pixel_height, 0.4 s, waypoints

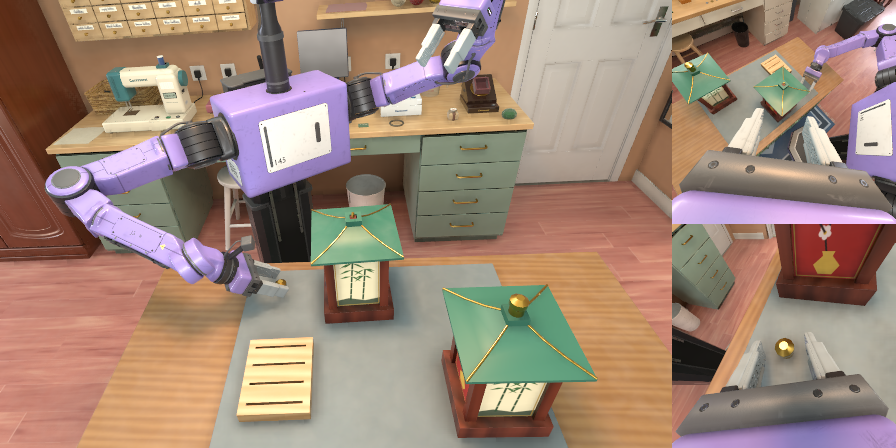R -183 691 683, 70 65 30, 39 0 -92, 56. L 175 244 802, -54 71 -46, -65 0 76, 56. Base. Camera 733, -4 61 79, 100 7 0

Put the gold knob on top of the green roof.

R280281036500500500500 L436060489 B500500500
